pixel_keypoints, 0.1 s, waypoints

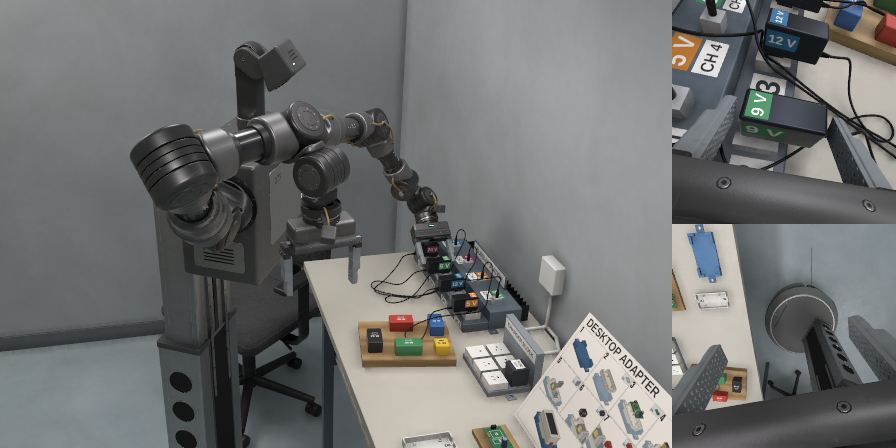R -26 101 1357, -1 90 43, -93 15 -34, 110. L 303 109 2312, 17 87 -47, -98 8 -20, 82. Base. Camera 1179, 1 -90 -43

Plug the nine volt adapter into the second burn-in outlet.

R485492500518575500449594500 L587482498581536499610532498 B500500500
